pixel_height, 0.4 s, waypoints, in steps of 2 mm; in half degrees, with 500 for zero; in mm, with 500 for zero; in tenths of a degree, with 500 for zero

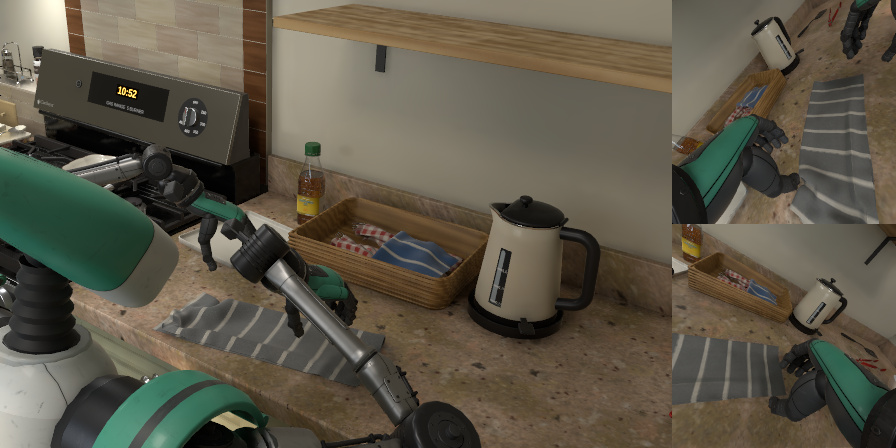R -7 610 957, 2 98 19, 77 -14 62, 46, tips 15 16 124, 21 77 125, 3 78 125, -13 78 121, -27 80 109. L -167 614 1152, 9 99 -8, -96 6 -27, 49, tips 15 -16 124, 21 -79 125, 4 -80 126, -12 -80 122, -27 -82 110. Base. Camera 1638, 2 42 91, 100 -4 0

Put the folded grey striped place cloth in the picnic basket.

R274317508494544506502t501499500i500501500m500499500r500500500l500500500 L266262508497545499501t500501500i500500500m500500500r500500500l499500500 B500500500
